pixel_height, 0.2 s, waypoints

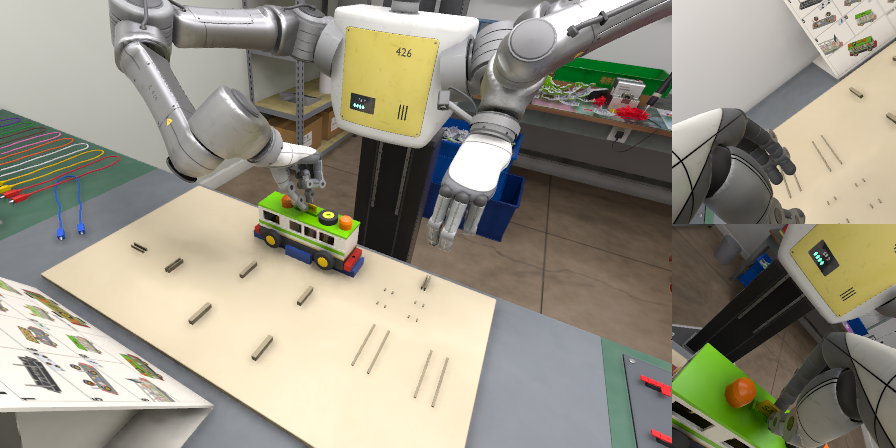R -35 373 571, 28 96 -5, 56 -12 82, 0, tips 17 44 134, 18 61 136, 7 49 68, -11 47 60. L 188 321 431, 0 100 0, 47 0 88, 33, tips 14 -26 134, 26 -75 135, 7 -75 135, -11 -44 71. Base. Camera 505, 4 59 80, 100 -6 0

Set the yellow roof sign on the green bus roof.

R305202132500500500501t499494500i499505499m500499503r500499503 L444230184500500500499t500500500m500499500r499500500 B500500500
